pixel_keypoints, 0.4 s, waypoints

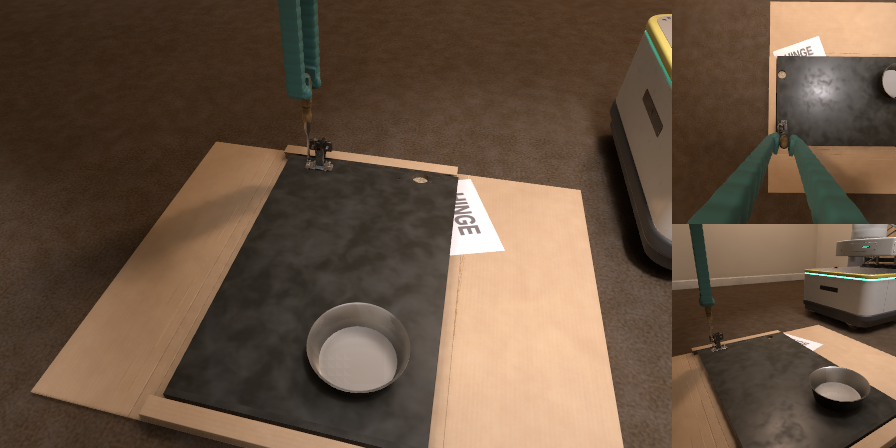R -62 -277 948, 2 72 69, -35 65 -67, 22. Camera 681, -2 -72 -69

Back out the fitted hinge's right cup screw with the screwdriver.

R462192498472280493461290504
